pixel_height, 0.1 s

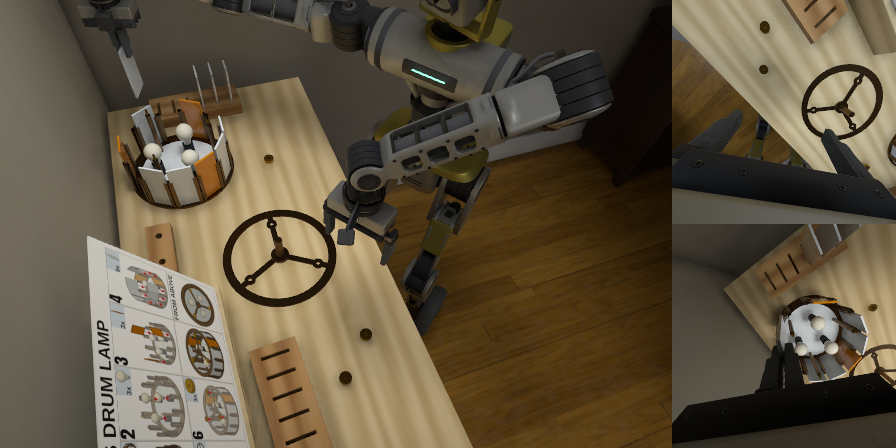R -471 670 962, 1 100 -1, 100 -1 0, 5. L 65 723 475, 0 100 0, -84 0 55, 110. Base. Camera 969, 3 81 58, 100 -4 0

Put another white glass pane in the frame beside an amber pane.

R109054314500511501495 L356241247500500500500 B500500500
